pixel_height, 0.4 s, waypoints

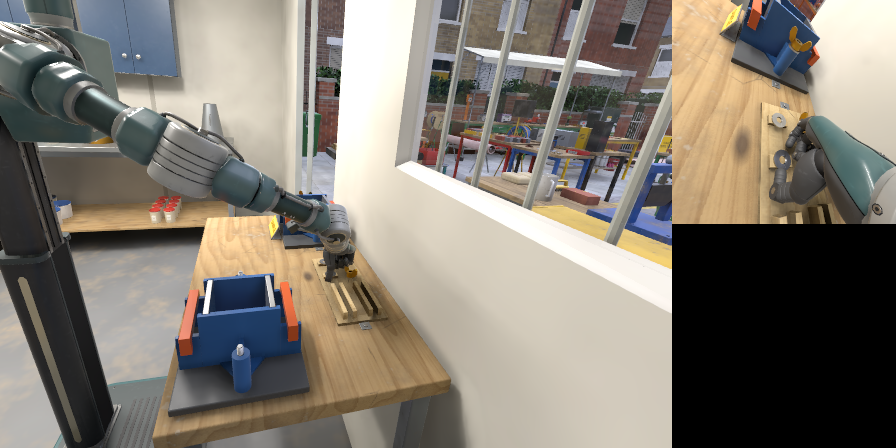R 17 467 772, -1 100 1, 20 0 98, 20, tips 17 23 106, 17 71 107, 6 44 75, -10 40 66, -21 39 59. Base. Camera 478, 2 38 93, 100 -6 0

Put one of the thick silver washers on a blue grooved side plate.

R331275008499500499492t501504500i501492500m500500499r500500500l500500500 B500500500
